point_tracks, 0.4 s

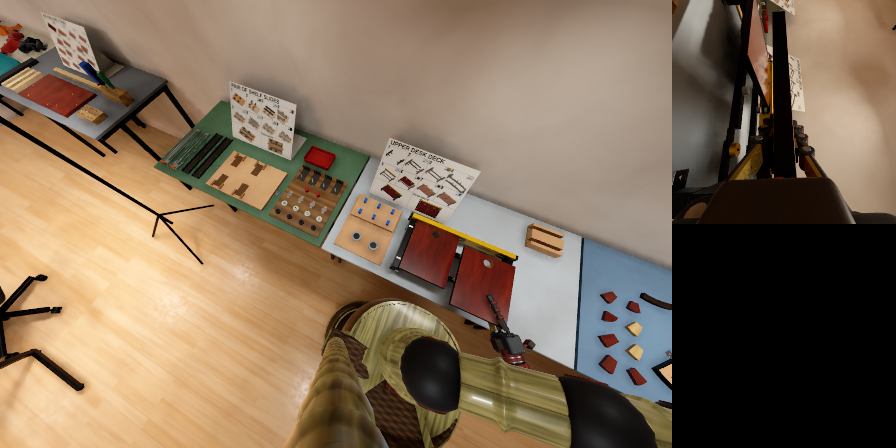R 588 295 863, -17 -90 40, -1 -41 -91, 15. Base. Camera 1054, 0 -40 -91
0: (502.4, 333.7, 0.814)
1: (484.9, 299.9, 0.879)
2: (490.6, 299.0, 0.847)
base: (0.000, 0.000, 0.000)

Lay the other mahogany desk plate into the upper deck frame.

0: (493.5, 332.3, 0.854)
1: (479.2, 299.8, 0.910)
2: (482.2, 299.3, 0.892)
